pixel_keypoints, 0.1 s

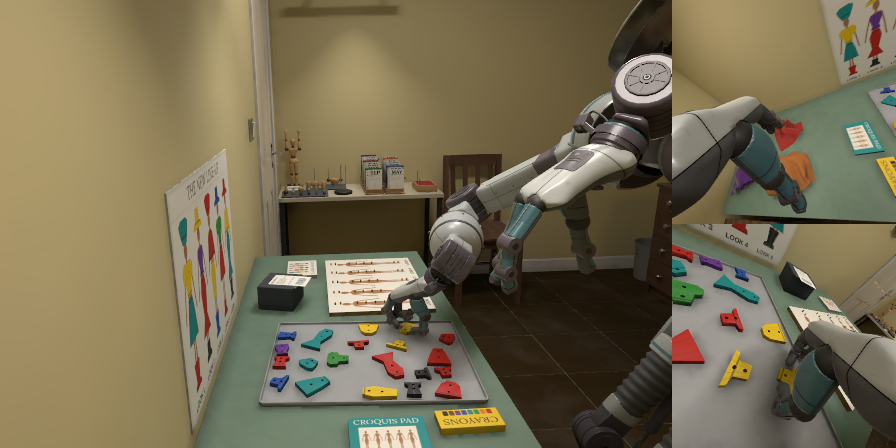R 186 285 1352, 1 96 29, -74 -19 65, 19, tips 24 31 134, 25 86 135, 9 54 93. L 282 59 680, 0 97 25, 93 -9 35, 119, tips 22 14 152, 30 -130 154, 6 -130 154. Base. Camera 645, -2 -96 -26

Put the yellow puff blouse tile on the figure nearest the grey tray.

R570599501573664503563658499t500501500i500500501m500500500 L718432500 B500500500
